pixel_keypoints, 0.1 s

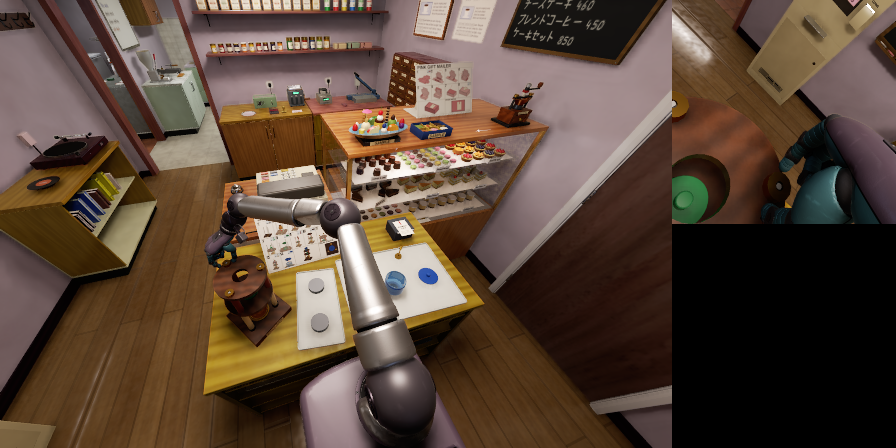R -391 136 797, 0 72 70, -88 33 -34, 20, tips 15 22 125, 15 72 126, 6 43 74, -10 40 66, -22 39 59. Base. Camera 979, 0 -72 -70

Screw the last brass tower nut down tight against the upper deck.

R376522501394553498385558503t500506500i500494500m500500500r500500500l500500499 B500500500
